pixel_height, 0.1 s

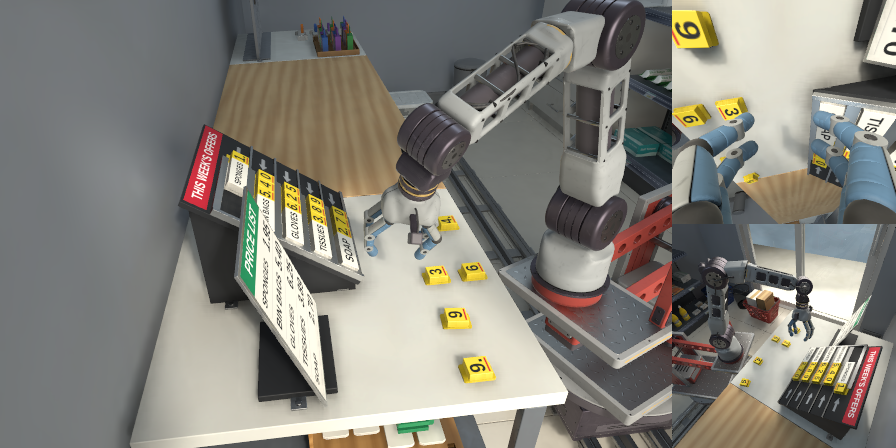R 86 521 728, -15 93 33, -99 -15 -3, 65, tips 18 -40 147, 18 41 147, -18 40 147, -18 -40 146. Base. Camera 629, -2 55 84, 100 4 0

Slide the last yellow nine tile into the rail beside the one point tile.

R421261087500501491501t500499500i500500500m500500500r500500500 B500500500
